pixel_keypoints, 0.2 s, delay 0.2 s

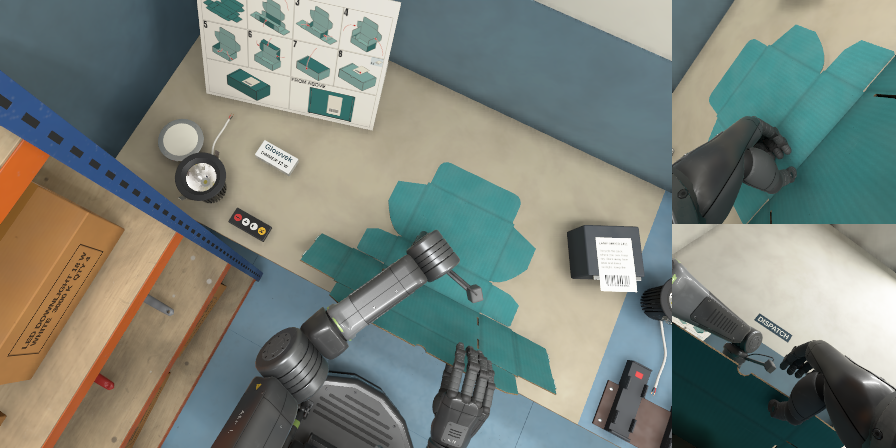R 211 237 777, 26 -73 64, 15 -62 -77, 49, tips 15 16 124, 21 80 125, 4 79 125, -12 80 122, -27 82 109. L 188 105 983, -28 50 82, -61 56 -56, 19, tips 15 -29 125, 21 -62 125, 4 -63 125, -12 -65 122, -28 -67 109. Base. Camera 1762, 1 -22 -97

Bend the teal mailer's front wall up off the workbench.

R589835577594741561604725567t500501500i500501500m500500500l500501500 L607532508576580503586560510t500499499i500486503m499492503r500499500l500500500 B500500500
